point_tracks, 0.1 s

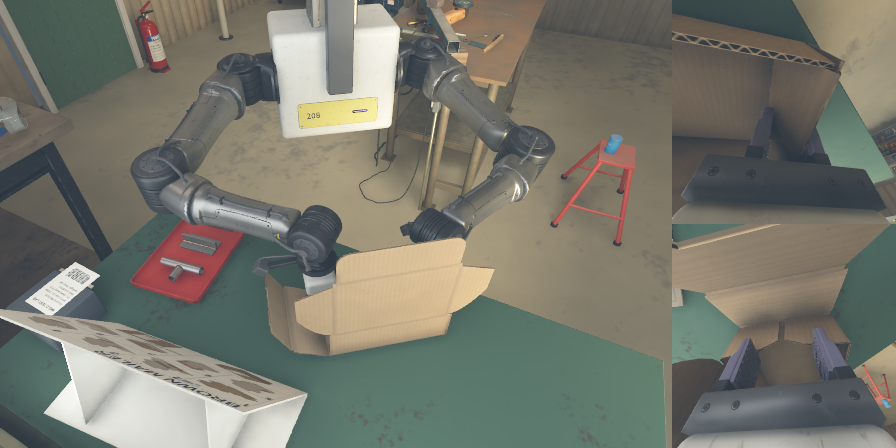R -32 141 834, 1 72 69, -20 -68 71, 66. L 192 140 889, 8 70 70, 98 -19 8, 28. Base. Camera 1605, -1 -72 -70
0: (315.7, 254.7, 0.751)
1: (322.6, 315.0, 0.803)
2: (314.7, 279.3, 0.864)
10: (433.7, 252.7, 0.804)
11: (440.0, 288.7, 0.891)
12: (417.8, 293.5, 0.886)
base: (0.000, 0.000, 0.000)

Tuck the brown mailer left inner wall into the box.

0: (316.2, 256.6, 0.755)
1: (322.8, 316.3, 0.808)
2: (314.9, 280.4, 0.869)
10: (432.9, 255.5, 0.810)
11: (439.8, 290.3, 0.896)
12: (424.3, 294.3, 0.894)
base: (0.000, 0.000, 0.001)
